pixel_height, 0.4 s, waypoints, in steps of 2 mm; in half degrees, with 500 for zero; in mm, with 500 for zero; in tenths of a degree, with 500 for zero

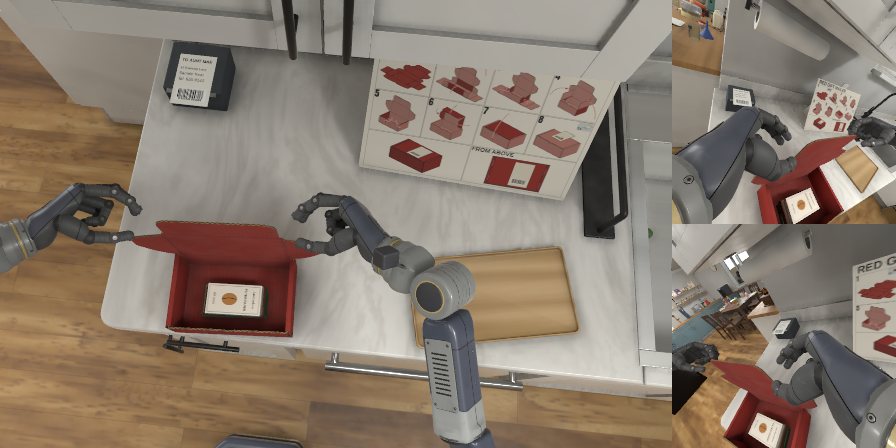R -46 825 251, -88 47 -2, -2 0 100, 26, tips 15 27 124, 24 67 125, 7 68 125, -10 41 66, -22 39 60. L -314 825 263, 88 47 -11, -13 0 -99, 26, tips 15 -26 124, 23 -67 125, 7 -67 125, -10 -40 66, -21 -39 59. Base. Camera 1990, 0 95 30, 100 -1 0

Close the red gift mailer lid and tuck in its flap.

R286227582500500500492t500504500i500496500m500495500r500500500l500500500 L143221583500500500491t500495500i500504500m500504500r500500500l500500500 B500500500
